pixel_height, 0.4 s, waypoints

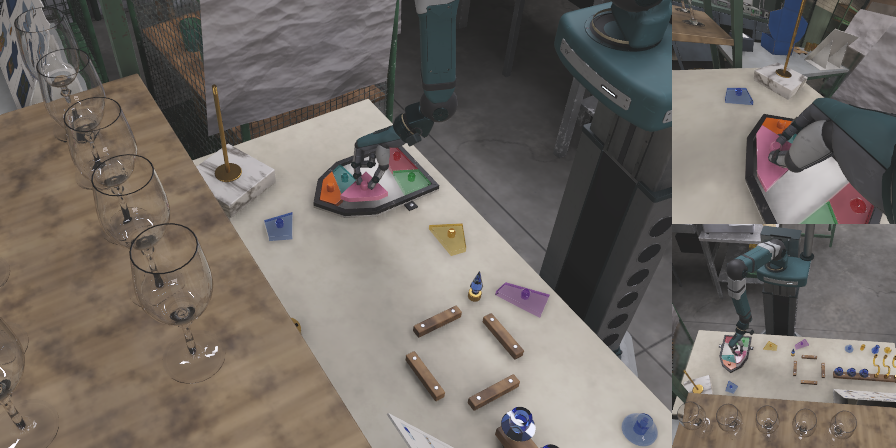R 51 1086 1152, -20 91 -36, -88 0 47, 5, tips 15 32 124, 16 59 126, 7 45 63. Camera 1151, -1 73 69, 100 1 0

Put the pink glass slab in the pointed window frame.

R365179063500501500495t501511497i501489497m500500501
